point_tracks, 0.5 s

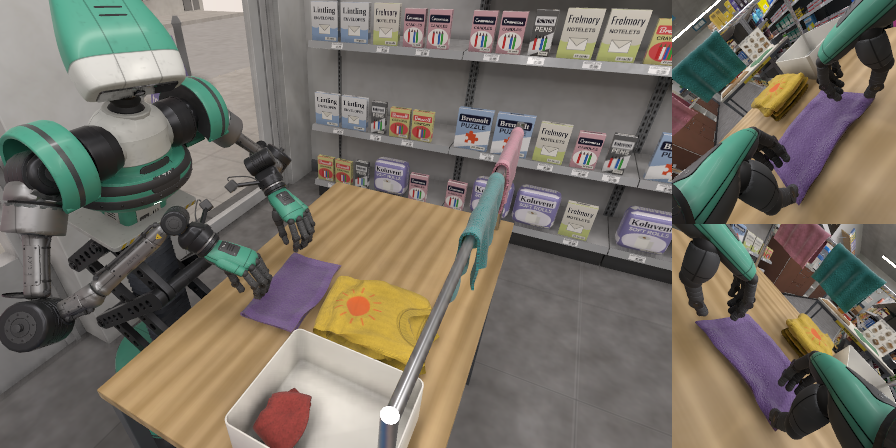R -191 141 898, 13 84 53, 99 -6 -14, 33, tips 15 23 124, 21 70 125, 4 71 125, -13 71 122, -28 73 109. L -114 49 1025, 9 87 48, -69 -29 66, 32, tips 15 -23 124, 21 -71 126, 4 -70 126, -13 -71 122, -28 -73 109. Base. Camera 666, -2 -84 -55
0: (236.5, 242.6, 0.834)
1: (239.1, 286.3, 0.902)
2: (261.5, 285.5, 0.895)
3: (0.015, 0.023, 0.124)
4: (0.021, 0.070, 0.125)
5: (0.004, 0.071, 0.125)
6: (-0.013, 0.071, 0.122)
7: (-0.028, 0.073, 0.109)
10: (283.5, 200.1, 0.968)
11: (284.3, 239.0, 1.042)
12: (296.8, 245.6, 1.008)
13: (0.015, -0.023, 0.124)
14: (0.021, -0.071, 0.126)
15: (0.004, -0.070, 0.126)
16: (-0.013, -0.071, 0.122)
17: (-0.028, -0.073, 0.109)
base: (0.000, 0.000, 0.000)

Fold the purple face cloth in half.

0: (246.6, 233.8, 0.838)
1: (247.0, 278.7, 0.903)
2: (270.2, 275.5, 0.904)
4: (0.021, 0.071, 0.125)
10: (298.3, 183.9, 0.995)
11: (299.7, 223.9, 1.067)
12: (311.0, 229.9, 1.027)
13: (0.015, -0.022, 0.124)
14: (0.021, -0.072, 0.126)
15: (0.004, -0.071, 0.126)
16: (-0.013, -0.072, 0.122)
